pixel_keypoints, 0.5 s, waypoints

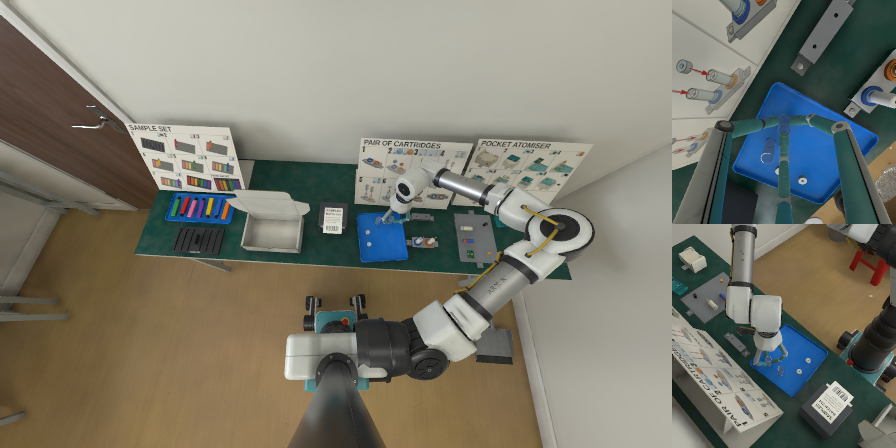R 240 -21 975, 1 37 93, 2 93 -37, 18, tips 0 -15 201, 13 8 201, -14 8 201. Base. Camera 942, 0 -36 -93

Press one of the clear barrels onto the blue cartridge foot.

R570474446561489450561496456t500510496i490494495m511493495 B500501500
